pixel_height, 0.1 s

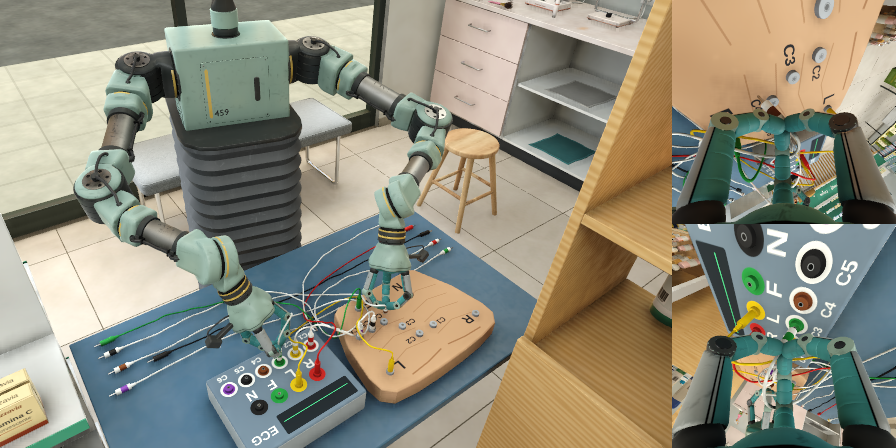R -86 823 660, 46 88 -11, -23 23 95, 1, tips 0 -10 132, 5 3 131, -8 5 133. L 141 838 790, -3 88 -47, 83 -24 -50, 1, tips 0 8 133, 6 -4 130, -7 -7 134. Base. Camera 929, 2 61 79, 100 -4 0

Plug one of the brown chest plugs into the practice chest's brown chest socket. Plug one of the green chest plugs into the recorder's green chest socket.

R277348105500500500499t500506496i496498497m509495494 L385306093500500500499t500493495i496502498m508507493 B500500500
